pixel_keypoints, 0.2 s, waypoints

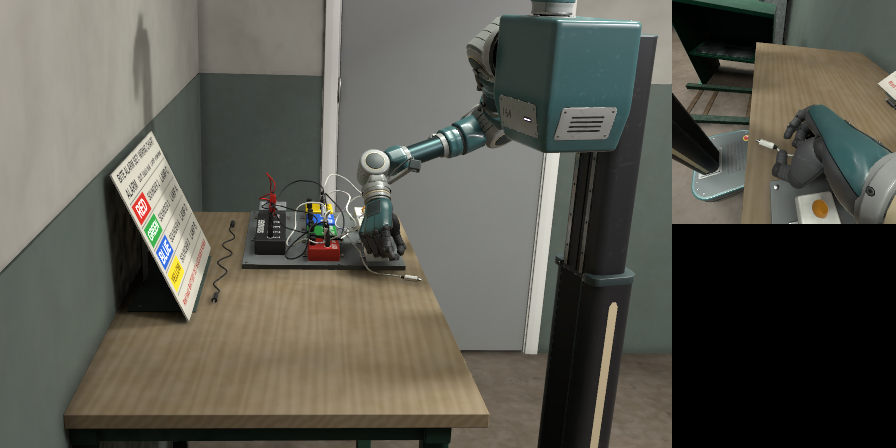R 136 76 1708, 40 91 9, -36 25 -90, 9, tips 17 30 106, 18 64 108, 6 43 74, -10 40 66, -21 39 60. Base. Camera 591, 3 -96 -29

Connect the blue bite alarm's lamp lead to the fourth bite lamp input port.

R540480500563554499560559502t500500500i500500500m500500500r500500500l501500500 B500500500
